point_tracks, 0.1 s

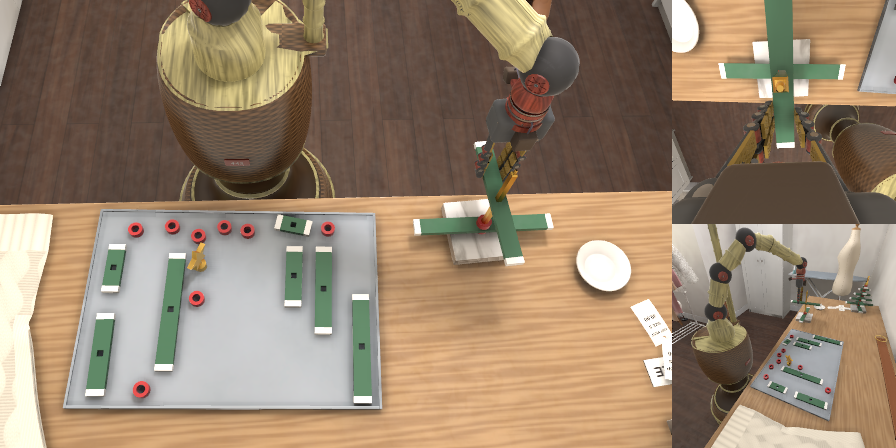R 292 -106 1080, -4 43 90, -99 9 -9, 31. Base. Camera 1080, 4 -43 -90
0: (512.3, 129.2, 0.972)
1: (504.9, 165.3, 1.082)
2: (478.5, 167.4, 1.078)
base: (0.000, 0.000, 0.000)

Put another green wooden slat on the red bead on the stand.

0: (504.3, 142.8, 1.010)
1: (490.5, 177.1, 1.119)
2: (480.3, 177.9, 1.117)
